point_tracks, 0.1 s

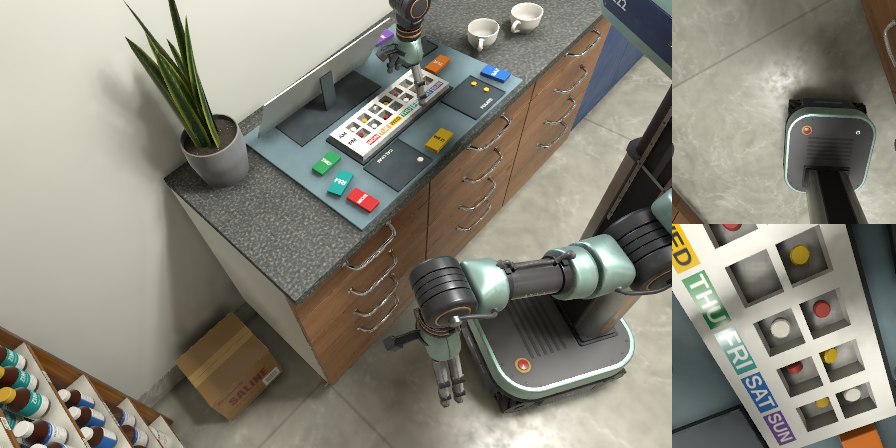R 186 -367 1241, 11 53 84, -42 -74 52, 126, tips 0 -75 146, 12 74 147, -12 74 146. L 165 217 795, 13 56 82, -25 -78 57, 126, tips 0 75 145, 12 -74 147, -12 -74 147. Base. Camera 918, -13 -56 -82
0: (407.5, 43.5, 1.140)
1: (421.0, 99.5, 1.203)
2: (393.0, 66.3, 1.279)
3: (0.000, -0.075, 0.146)
4: (0.012, 0.074, 0.147)
5: (-0.012, 0.074, 0.146)
10: (437.1, 325.5, 0.696)
11: (418.6, 314.1, 0.837)
12: (450.7, 396.4, 0.753)
13: (0.000, 0.075, 0.145)
14: (0.012, -0.074, 0.147)
15: (-0.012, -0.074, 0.147)
base: (0.000, 0.000, 0.000)

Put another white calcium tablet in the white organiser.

0: (400.3, 46.9, 1.136)
1: (416.6, 101.8, 1.200)
2: (383.9, 70.7, 1.274)
3: (0.000, -0.074, 0.146)
4: (0.012, 0.074, 0.146)
10: (437.2, 325.6, 0.696)
11: (418.6, 314.2, 0.836)
12: (450.8, 396.5, 0.753)
